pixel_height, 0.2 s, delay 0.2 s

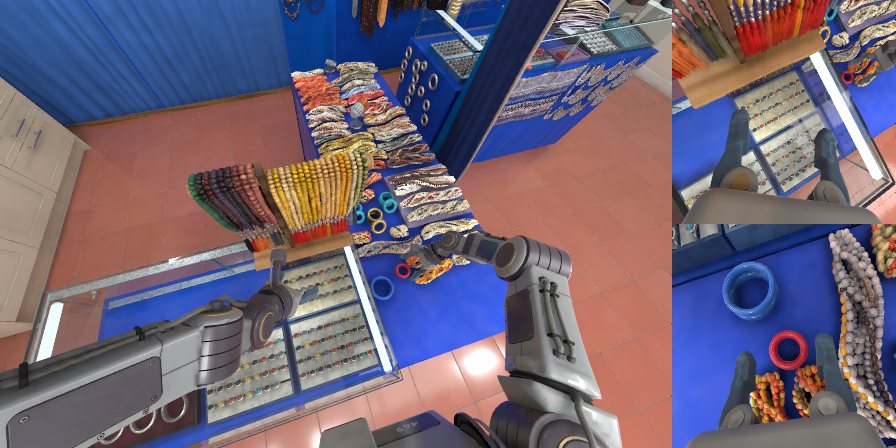R 252 763 221, -57 81 -17, -29 0 96, 66. L -89 512 106, 23 84 49, 91 0 -42, 72. Base. Head -15 63. Camera 819, 0 89 45, 100 0 0

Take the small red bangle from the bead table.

R401270016500500500500 L295284307 B500500500
